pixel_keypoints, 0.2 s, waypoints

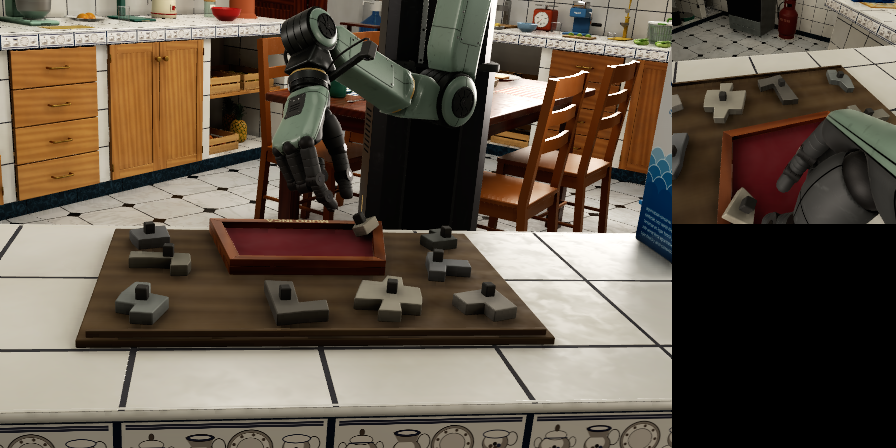R 1 -45 1208, 39 90 21, -51 40 -77, 13, tips 20 33 149, 21 79 150, 8 53 89, -13 48 80. Base. Camera 1325, 6 -95 -31

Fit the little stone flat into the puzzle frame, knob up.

R466345501504450499494461502t500502500i500498500m500500500r500500500 B501500500
